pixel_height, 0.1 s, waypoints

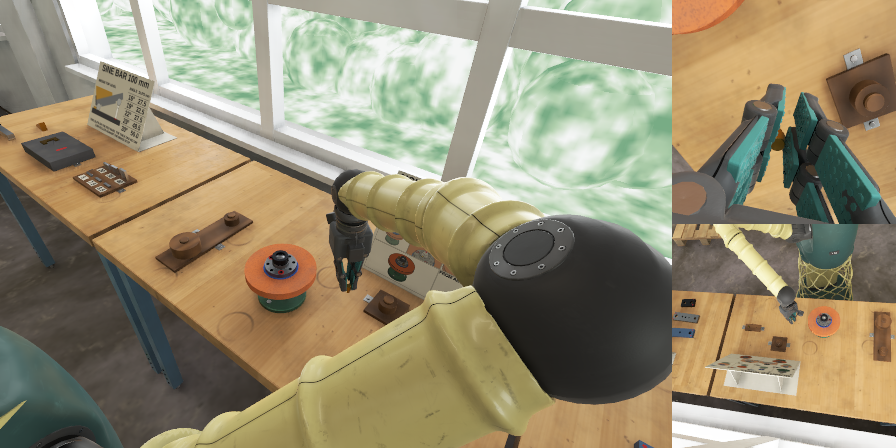R 58 604 580, 1 100 -1, 97 -1 23, 11. Base. Camera 760, 3 61 79, 100 -5 0

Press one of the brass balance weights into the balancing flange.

R337269169501487501490 B500500500
